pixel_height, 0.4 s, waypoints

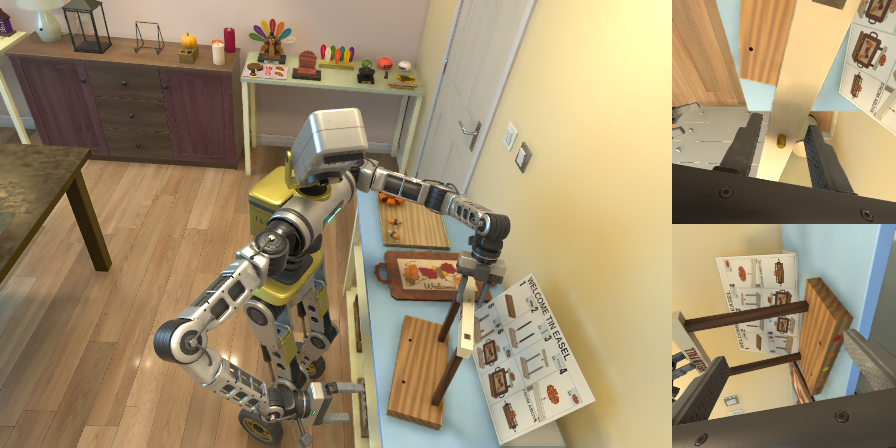R 145 1074 544, 95 23 18, -20 97 -16, 110. L 434 869 736, -9 94 -33, 97 0 -26, 42. Base. Camera 1233, 6 66 75, 100 -10 0

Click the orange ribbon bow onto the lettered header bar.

R350402159 L470268412487511497510 B500500500
